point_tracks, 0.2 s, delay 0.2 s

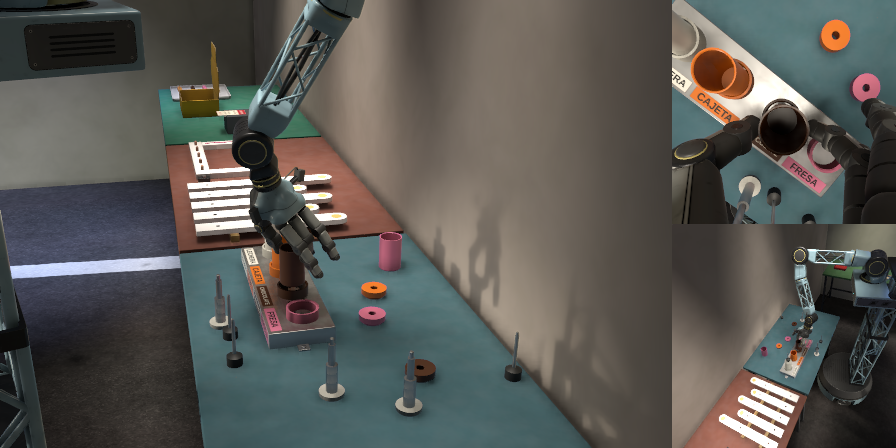R -97 56 1615, 23 78 58, 76 23 -61, 49, tips 0 -38 176, 30 95 176, 0 34 178, -30 99 175. Camera 1576, 1 -93 -37
0: (274.7, 204.8, 1.545)
1: (278.7, 244.8, 1.636)
2: (301.7, 252.8, 1.594)
3: (0.000, -0.038, 0.176)
4: (0.030, 0.095, 0.176)
5: (0.000, 0.034, 0.178)
6: (-0.030, 0.099, 0.175)

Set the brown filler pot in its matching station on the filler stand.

0: (274.8, 214.6, 1.554)
1: (281.2, 254.7, 1.640)
2: (299.3, 261.2, 1.608)
3: (0.000, -0.024, 0.172)
4: (0.030, 0.095, 0.177)
5: (0.000, 0.012, 0.172)
